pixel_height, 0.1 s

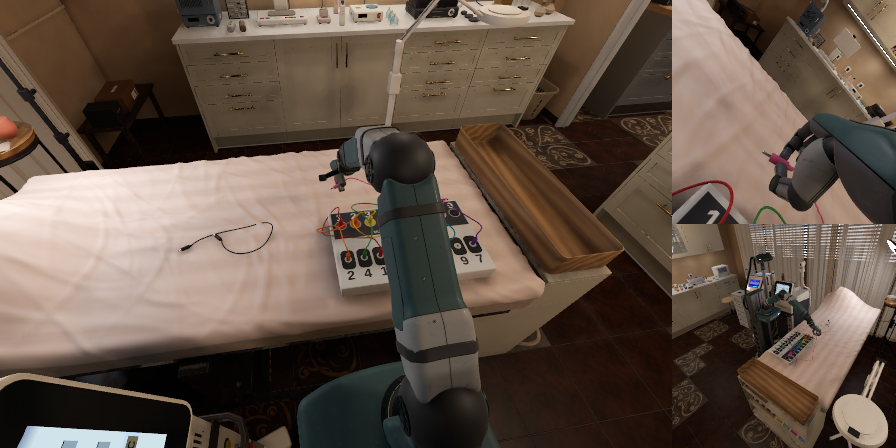R 11 676 759, 5 100 2, -25 -1 97, 1, tips 17 34 107, 19 54 109, 7 45 62. Base. Head -12 49. Camera 798, 0 75 66, 100 0 0

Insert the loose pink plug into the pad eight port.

R345179164503488489499t502519487i505477482m500500501 B500500500
